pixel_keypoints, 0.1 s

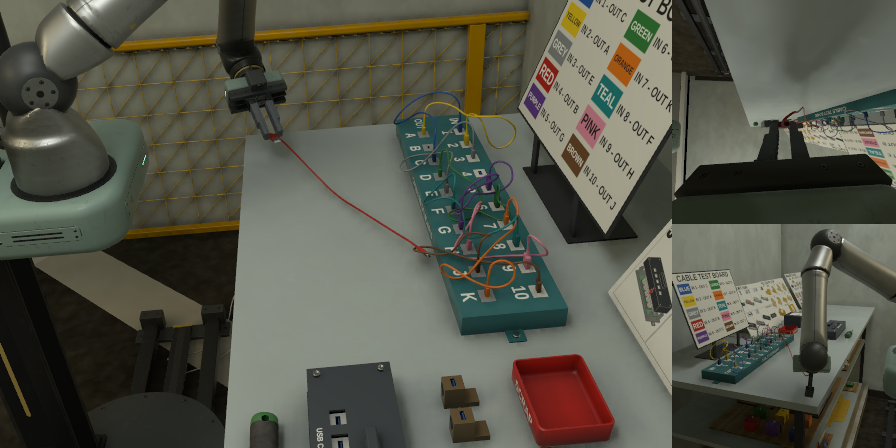R -120 -174 1336, 36 83 -43, 92 -25 29, 14. Camera 656, -5 -83 -55

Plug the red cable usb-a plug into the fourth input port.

R414287502428361503442356502
